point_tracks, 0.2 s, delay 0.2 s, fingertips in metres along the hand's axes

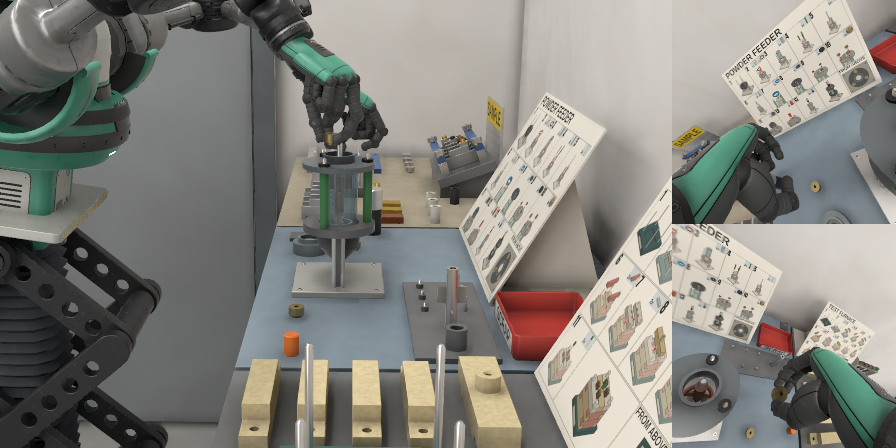R -6 -127 1312, -1 96 27, 92 12 -38, 13, tips 15 31 125, 24 60 126, 7 59 125, -10 43 56, -22 42 50. L 30 -121 1586, 1 96 26, -99 5 -16, 13, tips 17 -27 107, 18 -67 107, 6 -44 74, -10 -40 66, -22 -39 60. Base. Camera 475, 1 -97 -26
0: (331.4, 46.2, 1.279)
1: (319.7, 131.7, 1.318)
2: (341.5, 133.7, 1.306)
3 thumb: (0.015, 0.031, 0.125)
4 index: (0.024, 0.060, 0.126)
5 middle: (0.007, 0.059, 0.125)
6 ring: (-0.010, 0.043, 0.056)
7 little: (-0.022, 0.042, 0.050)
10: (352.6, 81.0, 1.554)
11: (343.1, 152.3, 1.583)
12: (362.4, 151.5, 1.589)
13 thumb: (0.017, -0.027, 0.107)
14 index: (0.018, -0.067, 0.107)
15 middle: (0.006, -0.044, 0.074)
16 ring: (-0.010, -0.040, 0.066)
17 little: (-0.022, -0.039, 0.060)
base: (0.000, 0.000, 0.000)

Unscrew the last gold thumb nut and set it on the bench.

0: (305.6, 87.8, 1.225)
1: (297.8, 176.5, 1.260)
2: (311.6, 177.8, 1.253)
3 thumb: (0.017, 0.052, 0.118)
4 index: (0.022, 0.049, 0.121)
5 middle: (0.006, 0.051, 0.121)
6 ring: (-0.010, 0.042, 0.056)
7 little: (-0.021, 0.041, 0.051)
10: (342.4, 39.1, 1.485)
11: (332.9, 114.8, 1.511)
12: (352.0, 113.6, 1.523)
13 thumb: (0.017, -0.026, 0.106)
14 index: (0.017, -0.067, 0.107)
15 middle: (0.006, -0.044, 0.075)
16 ring: (-0.011, -0.040, 0.066)
17 little: (-0.021, -0.039, 0.060)
